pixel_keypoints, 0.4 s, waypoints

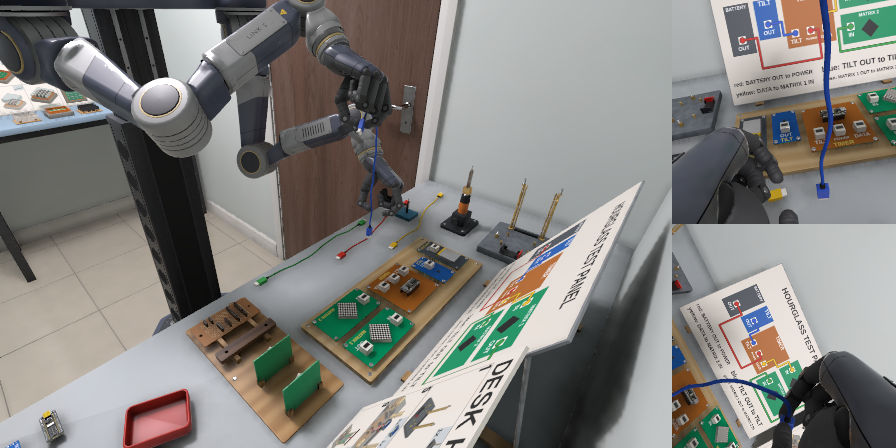R 47 -162 608, -5 99 12, 90 10 -42, 0, tips 17 36 106, 19 54 109, 6 45 63, -10 44 56, -22 42 50. L 93 -20 816, -24 96 13, -85 -27 44, 14, tips 17 -26 107, 17 -68 108, 6 -43 74, -10 -40 66, -21 -39 59. Base. Camera 491, 1 -85 -53

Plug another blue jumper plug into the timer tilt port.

R530250500t502520487i504481486m500500500r500499500l501500500 L553406492532478505548486500t500500500i500500500m500500500r500500500l500500500 B500500500
